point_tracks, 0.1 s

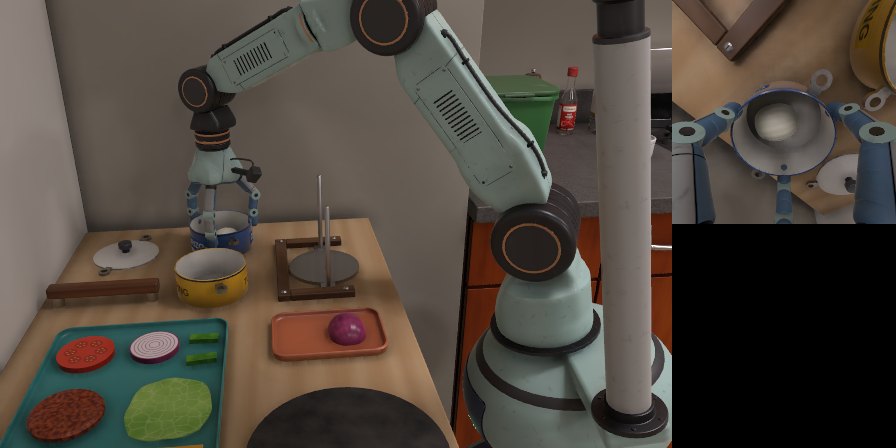R -211 2 1150, 1 91 41, -90 19 -40, 104, tips 0 -60 147, 52 30 147, -52 30 147. Base. Camera 510, -1 -91 -40
0: (213.9, 161.5, 1.101)
1: (251.9, 217.9, 1.175)
2: (186.0, 230.8, 1.125)
3: (0.000, -0.060, 0.147)
4: (0.052, 0.030, 0.147)
5: (-0.052, 0.030, 0.147)
base: (0.000, 0.000, 0.000)

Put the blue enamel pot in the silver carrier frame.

0: (214.3, 148.5, 1.091)
1: (248.8, 206.9, 1.161)
2: (190.2, 217.8, 1.118)
3: (0.000, -0.039, 0.146)
4: (0.024, 0.013, 0.144)
5: (-0.024, 0.013, 0.144)
